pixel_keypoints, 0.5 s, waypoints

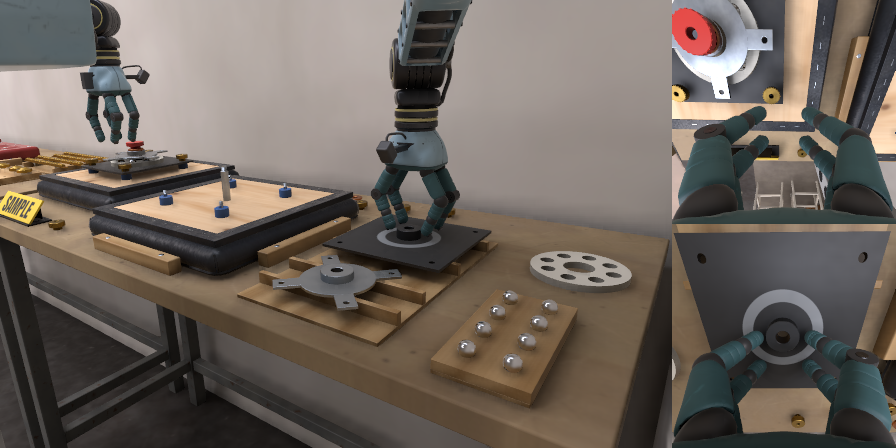R 116 -5 713, 3 96 29, -80 -15 58, 42, tips 18 -29 131, 19 29 131, -19 29 131, -19 -29 131. L -451 -183 990, 2 96 30, 80 16 -58, 36, tips 18 26 131, 19 -26 131, -19 -26 131, -19 26 131. Base. Camera 255, -3 -95 -30

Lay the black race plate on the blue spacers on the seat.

R578378502592503507563495497t500511500i500489500m500488500r500512500 L271274500288367500274365500i500499500m500500500r500500499 B500499500
